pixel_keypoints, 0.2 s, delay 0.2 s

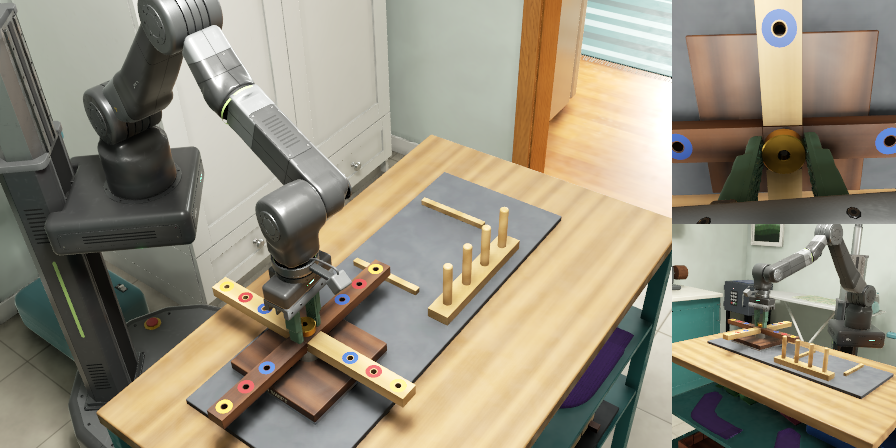R -48 160 1264, 8 77 63, -59 54 -59, 33. Camera 1013, -8 -77 -63

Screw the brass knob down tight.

R459568499480633502456671497
